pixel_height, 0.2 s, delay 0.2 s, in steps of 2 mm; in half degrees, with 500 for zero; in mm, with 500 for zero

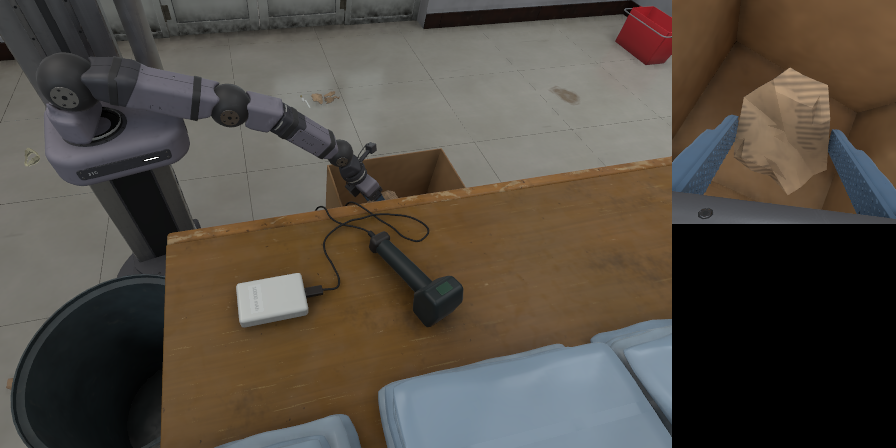R 177 936 804, 50 86 9, 53 -22 -82, 94. Camera 1357, 3 79 61, 100 -4 0

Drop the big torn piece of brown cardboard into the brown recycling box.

R378205210500500500533
